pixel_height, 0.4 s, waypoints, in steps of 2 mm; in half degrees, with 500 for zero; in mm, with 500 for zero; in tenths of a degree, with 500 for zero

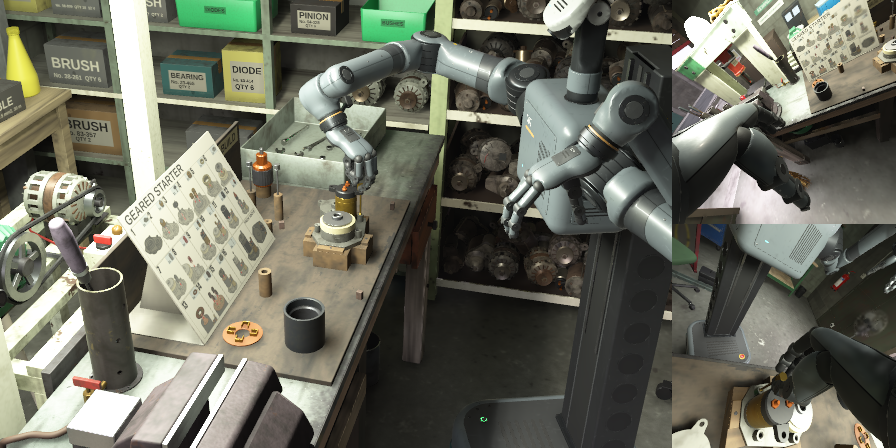R 50 885 1746, 3 100 -3, 73 -4 -69, 11, tips 17 33 123, 25 61 125, 6 60 125, -13 40 66. L 330 672 1193, 0 100 -1, 100 0 8, 96, tips 17 13 122, 29 -106 123, 6 -107 125, -18 -107 121. Base. Camera 1848, 0 49 87, 100 1 0

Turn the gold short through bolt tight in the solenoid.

R360182482500539500495t500504500i500501499m500497500r500500499 L543218588501500500500
